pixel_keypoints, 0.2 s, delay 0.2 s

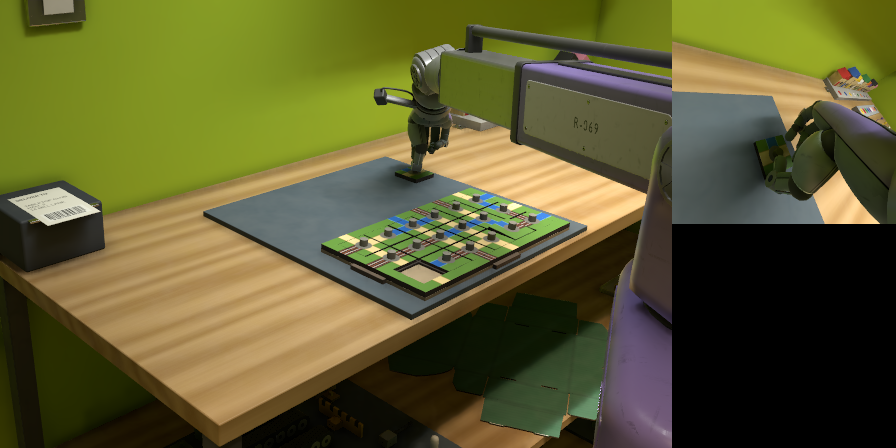R 143 -103 1481, -4 92 40, 7 -39 92, 10, tips 18 27 104, 18 68 105, 7 36 87, -9 31 78, -18 32 70. Camera 517, 4 -92 -40

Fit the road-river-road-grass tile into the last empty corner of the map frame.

R584327503579427505578421500t500505500i501493499m500500499r500500499l500500501
